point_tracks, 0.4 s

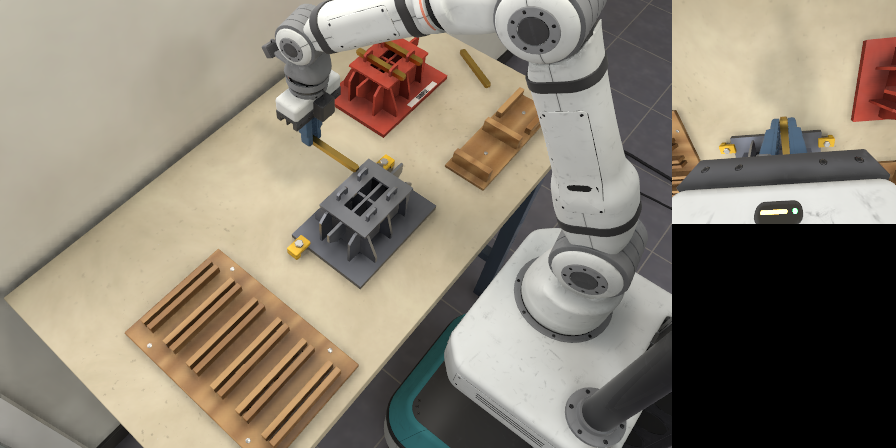R -45 -159 1075, 1 54 84, 65 -64 40, 11. Camera 928, 0 -53 -85
0: (307.1, 85.3, 0.973)
1: (304.3, 139.2, 1.068)
2: (315.9, 129.1, 1.081)

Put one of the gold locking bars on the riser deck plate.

0: (315.5, 91.6, 0.970)
1: (313.4, 143.3, 1.067)
2: (321.0, 136.7, 1.076)
